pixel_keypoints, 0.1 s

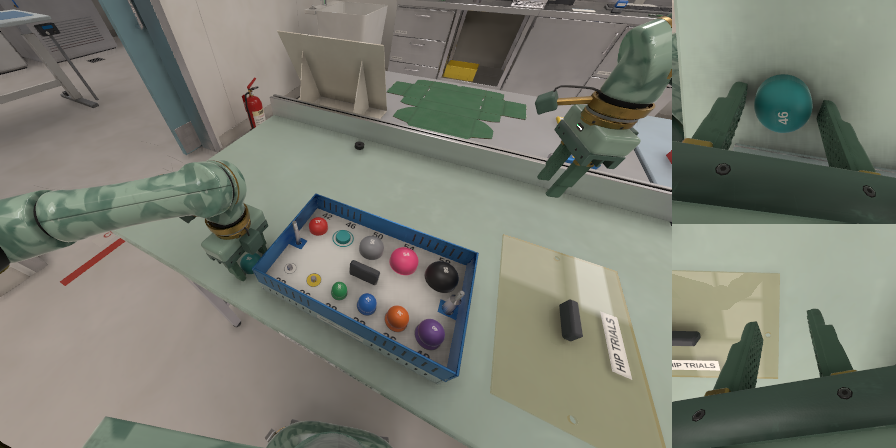R 408 -79 455, 1 65 76, 21 -75 63, 40. L -181 81 515, 1 65 76, 46 -68 57, 62. Base. Camera 457, 0 -65 -76

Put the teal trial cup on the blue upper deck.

R766344501 L397503500421544479409567523 B500500500
